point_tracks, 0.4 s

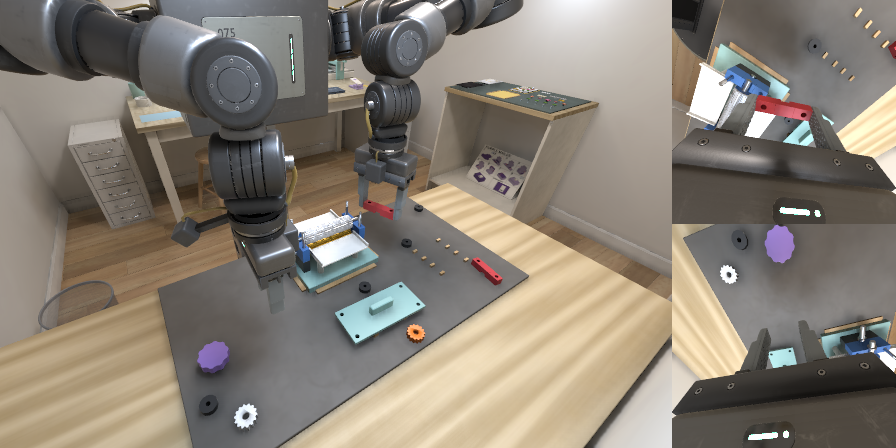R -97 103 457, -2 80 59, -50 -52 69, 40. L 92 -36 640, -1 80 59, 80 36 -48, 71. Base. Camera 497, 1 -80 -59
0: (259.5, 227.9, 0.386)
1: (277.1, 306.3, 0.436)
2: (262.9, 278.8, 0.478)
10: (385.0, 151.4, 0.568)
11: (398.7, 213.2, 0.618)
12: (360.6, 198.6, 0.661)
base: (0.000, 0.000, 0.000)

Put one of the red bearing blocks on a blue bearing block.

0: (259.3, 228.1, 0.386)
1: (277.0, 306.4, 0.436)
2: (262.7, 279.0, 0.478)
10: (353.0, 142.9, 0.588)
11: (361.4, 205.2, 0.633)
12: (339.6, 187.9, 0.688)
